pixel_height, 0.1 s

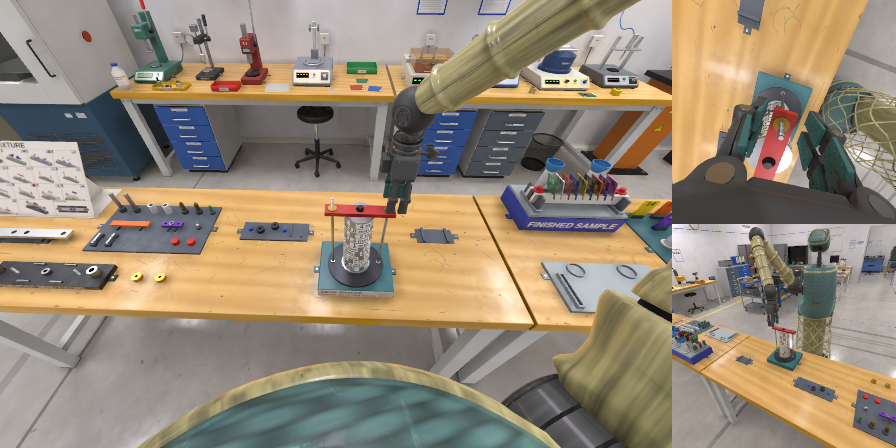R 152 453 521, 0 100 0, -2 0 -100, 50. Base. Head -15 46. Camera 782, 0 72 69, 100 0 0

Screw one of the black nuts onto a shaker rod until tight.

R388188357500489500504 B500500500
